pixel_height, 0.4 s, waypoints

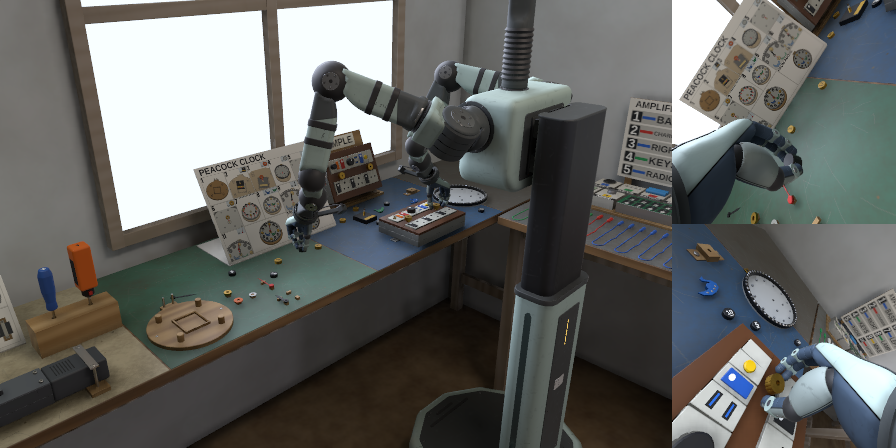R 318 735 1827, 0 100 0, 81 1 59, 32, tips 13 17 104, 19 62 105, 5 62 105, -8 34 55. L -107 691 1441, 0 100 0, 52 0 -85, 11, tips 13 -27 104, 20 -50 105, 5 -51 105, -8 -36 47. Base. Camera 800, -1 40 92, 100 2 0

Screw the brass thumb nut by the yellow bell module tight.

R435204066501393500501t500499500i500500500m500500500r500500500 L301245109500500500489t501488496i499505498m500506497r500500500 B500500500
